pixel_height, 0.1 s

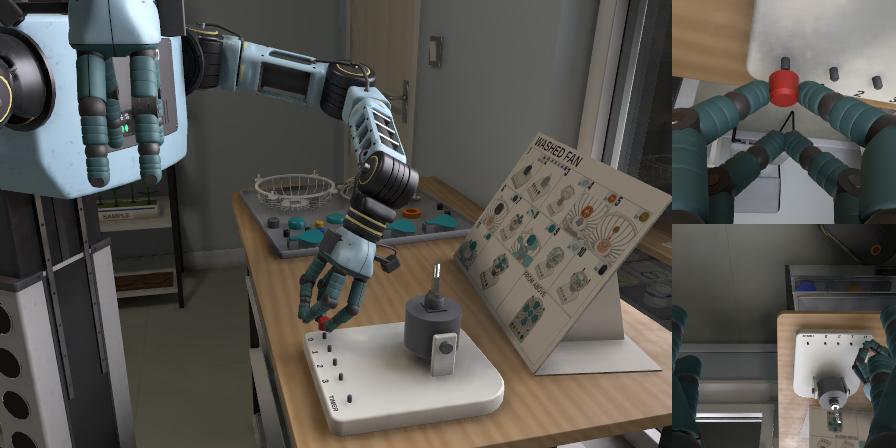R -174 112 485, 0 100 0, -25 0 97, 112, tips 19 -66 131, 19 66 131, -19 66 131, -19 -66 131. L -23 415 745, -45 86 -23, 47 0 -88, 13, tips 19 14 130, 19 -15 130, -19 -5 130, -19 6 130. Base. Camera 483, 0 34 94, 100 -1 0

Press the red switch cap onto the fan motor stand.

R129148371500500500500i500500500 L316320059500500500487t500491497i500514494m500514492r500486492 B500500500
